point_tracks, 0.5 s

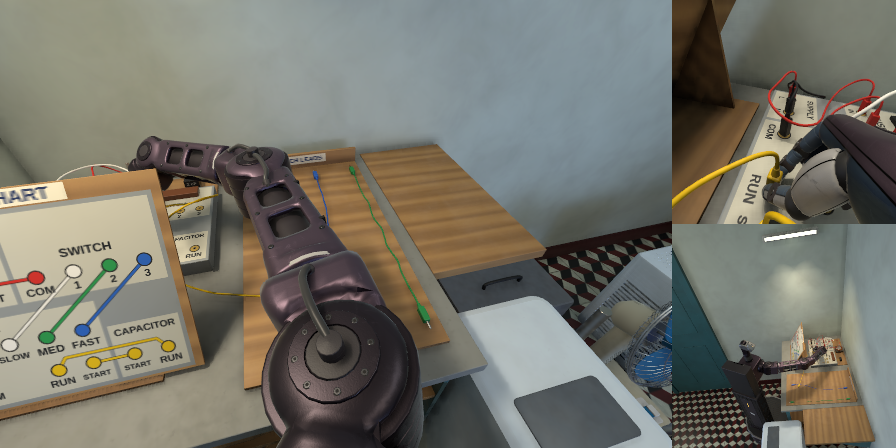R -419 54 582, 1 98 18, -100 2 -6, 0, tips 15 30 104, 14 48 105, 6 38 53, -9 36 47, -18 35 43. Base. Head -80 42. Camera 485, 0 -74 -67
0: (105.7, 188.1, 0.561)
1: (120.2, 251.3, 0.583)
2: (109.2, 251.6, 0.582)
3: (0.015, 0.030, 0.104)
4: (0.014, 0.048, 0.105)
5: (0.006, 0.038, 0.053)
6: (-0.009, 0.036, 0.047)
7: (-0.018, 0.035, 0.043)
base: (0.000, 0.000, 0.000)
head: (-1.396, 0.734)

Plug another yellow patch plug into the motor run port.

0: (106.1, 188.3, 0.561)
1: (120.7, 251.6, 0.582)
2: (109.8, 251.8, 0.581)
3: (0.015, 0.034, 0.103)
4: (0.015, 0.046, 0.104)
